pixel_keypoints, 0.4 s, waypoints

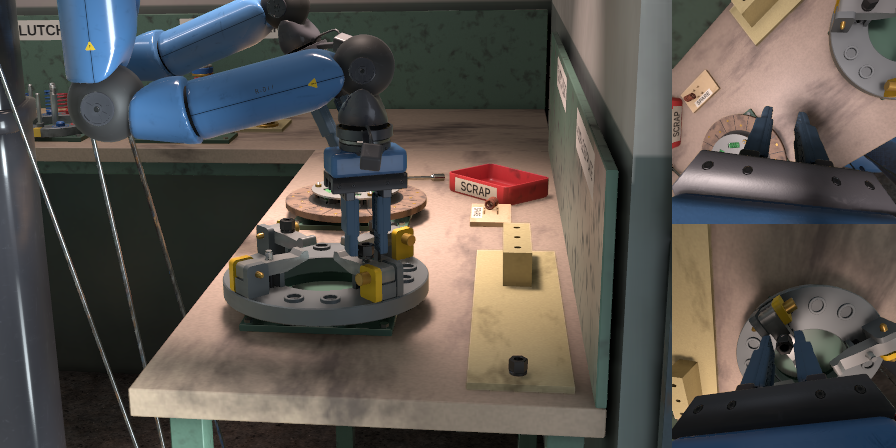R 38 24 1358, 2 96 28, -97 9 -23, 28. L 16 -131 1661, 42 90 11, -80 42 -43, 30. Base. Camera 511, -2 -96 -28

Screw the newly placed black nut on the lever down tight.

R528389500535525500523530499 L477266500498380501521364499 B500500500
